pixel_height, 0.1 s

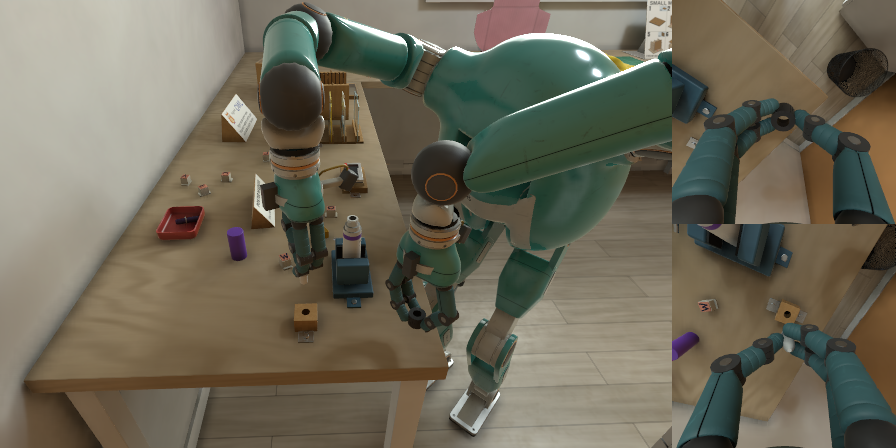R -49 372 434, 0 100 0, 45 0 -89, 0, tips 0 -8 145, 12 7 147, -12 12 147. L 121 442 393, 0 100 0, 62 0 -79, 14, tips 0 17 145, 12 -13 147, -12 -14 147. Base. Camera 501, 0 58 82, 100 0 0

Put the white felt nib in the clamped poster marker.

R305230172500499500499t500504499i500497498m500496498 L417314058500500500486t500484494i500514494m500514494 B500500500
